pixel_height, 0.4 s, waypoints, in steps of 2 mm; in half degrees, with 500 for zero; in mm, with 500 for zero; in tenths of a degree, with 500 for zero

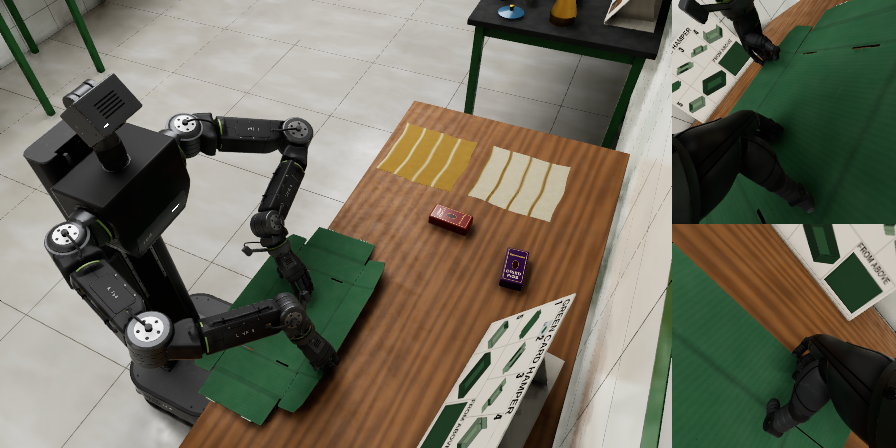R -131 1241 651, -23 96 13, 85 26 -45, 36, tips 13 7 93, 12 75 94, 5 37 63, -8 34 56, -18 33 51. L -208 1254 873, -2 100 3, -61 -4 79, 81, tips 13 10 103, 18 -89 104, 3 -88 104, -11 -90 102, -24 -88 86. Base. Camera 2075, -5 75 66, 100 7 0

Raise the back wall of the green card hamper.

R314352423500500500496t500500500i502492499m500500500r500500500l500500500 L291287407502500503500t500500500i500500500m501498501 B500500500
